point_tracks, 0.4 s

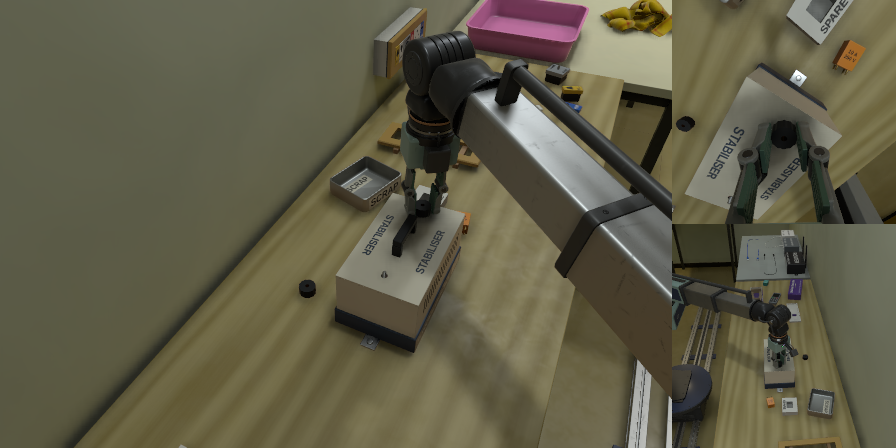R 134 -32 804, 2 75 66, 99 -11 9, 26. Camera 639, -3 -75 -67
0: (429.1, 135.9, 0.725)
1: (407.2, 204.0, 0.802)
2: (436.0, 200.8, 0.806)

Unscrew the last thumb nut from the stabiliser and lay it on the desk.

0: (429.2, 134.8, 0.723)
1: (403.8, 197.4, 0.811)
2: (439.7, 205.6, 0.794)
